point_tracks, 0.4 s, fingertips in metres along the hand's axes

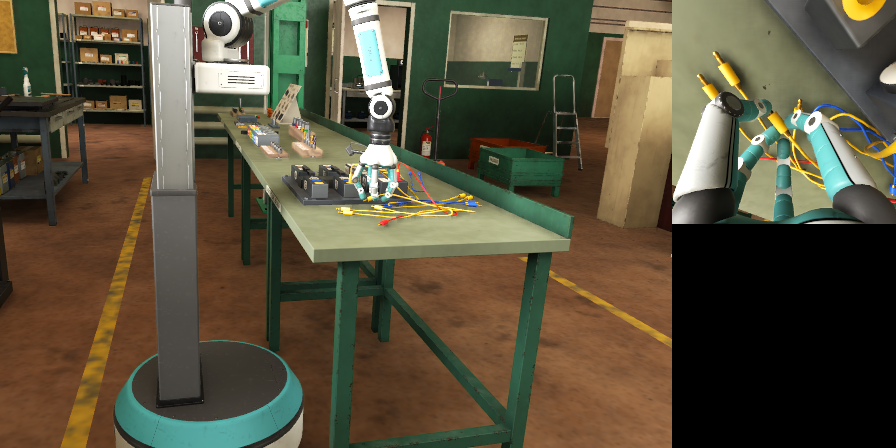R 117 -83 1648, -5 96 27, 100 3 6, 52, tips 0 -37 147, 13 -3 147, 24 32 151, -15 19 147, -12 -3 146. Base. Camera 1259, 4 -96 -26
0: (378.1, 153.1, 1.616)
1: (363.0, 193.9, 1.646)
2: (387.6, 194.7, 1.651)
3 thumb: (0.000, -0.037, 0.147)
4 index: (0.013, -0.003, 0.147)
5 middle: (0.024, 0.032, 0.151)
6 ring: (-0.015, 0.019, 0.147)
7 little: (-0.012, -0.003, 0.146)
base: (0.000, 0.000, 0.000)

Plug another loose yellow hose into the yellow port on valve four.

0: (378.1, 153.0, 1.616)
1: (364.8, 193.9, 1.646)
2: (385.8, 194.7, 1.650)
4 index: (0.008, -0.003, 0.145)
5 middle: (0.015, 0.020, 0.148)
6 ring: (-0.014, 0.019, 0.147)
7 little: (-0.007, -0.002, 0.144)
